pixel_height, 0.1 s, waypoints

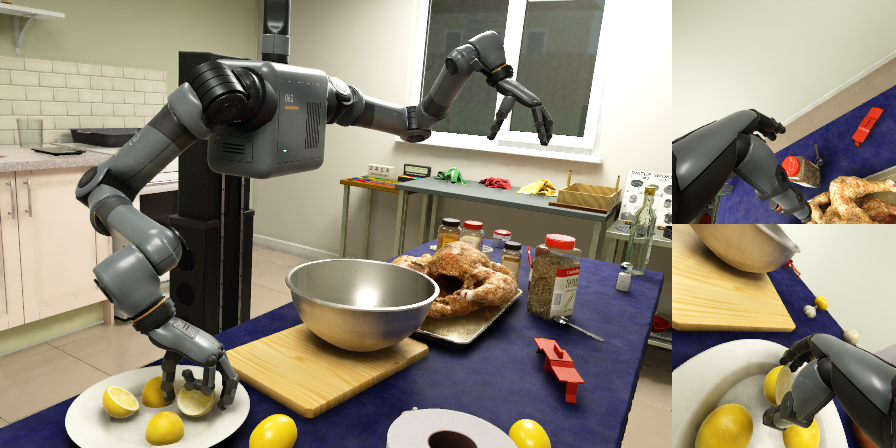R -189 470 797, 0 100 1, 100 0 -1, 68, tips 17 4 124, 27 89 125, 6 89 125, -13 40 67. L 427 64 1308, 0 100 0, -90 0 43, 96, tips 17 13 122, 29 -106 123, 6 -107 125, -18 -107 121. Base. Camera 509, 1 22 97, 100 -6 0

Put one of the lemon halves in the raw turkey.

R196396034500500500475t500513500i499488500m500485500r500500500 L517136445
